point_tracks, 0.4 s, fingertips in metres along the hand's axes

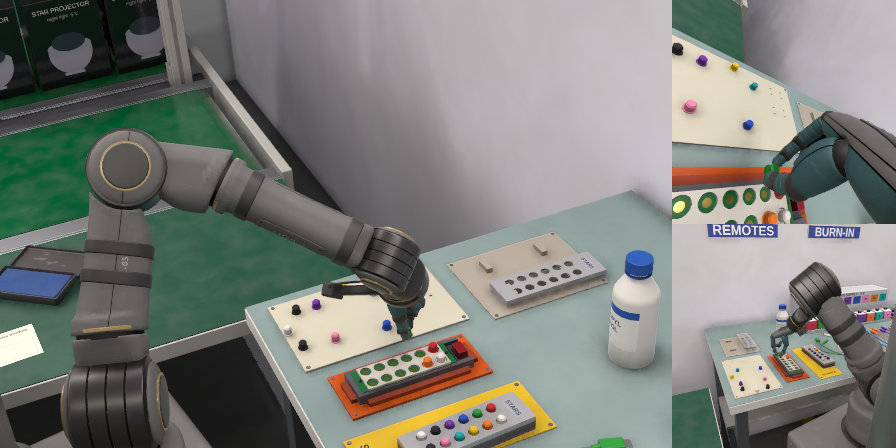R 95 137 1445, 8 82 56, 31 -55 77, 2, tips 13 28 104, 13 49 106, 6 37 60. Base. Camera 965, -8 -83 -55
0: (402.4, 252.8, 1.378)
1: (404.3, 331.0, 1.437)
2: (408.6, 320.4, 1.454)
3 thumb: (0.013, 0.028, 0.104)
4 index: (0.013, 0.049, 0.106)
5 middle: (0.006, 0.037, 0.060)
base: (0.000, 0.000, 0.000)

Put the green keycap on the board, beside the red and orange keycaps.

0: (414.1, 262.2, 1.370)
1: (416.0, 339.9, 1.429)
2: (419.8, 330.4, 1.445)
3 thumb: (0.013, 0.029, 0.104)
4 index: (0.013, 0.047, 0.105)
